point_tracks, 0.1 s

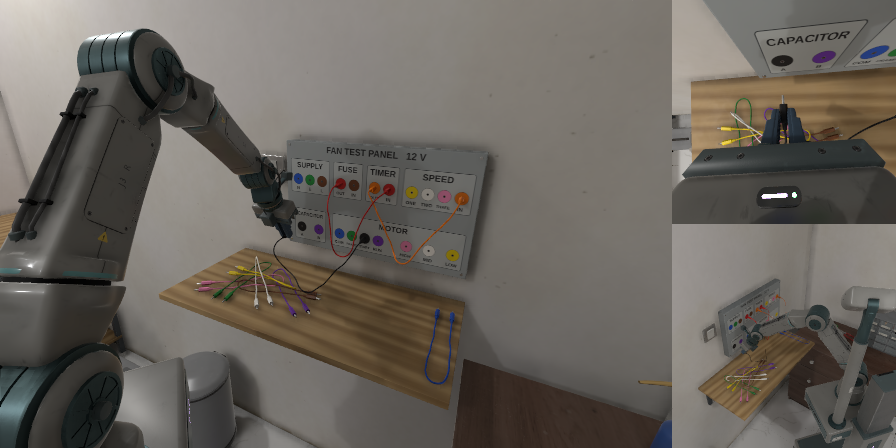R -146 25 906, 19 66 73, 90 17 -39, 10. Base. Camera 487, 2 -94 -34
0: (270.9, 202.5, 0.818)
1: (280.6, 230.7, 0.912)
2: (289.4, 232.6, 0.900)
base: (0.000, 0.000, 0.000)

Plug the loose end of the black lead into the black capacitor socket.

0: (275.8, 201.0, 0.835)
1: (286.3, 229.0, 0.927)
2: (292.0, 230.3, 0.919)
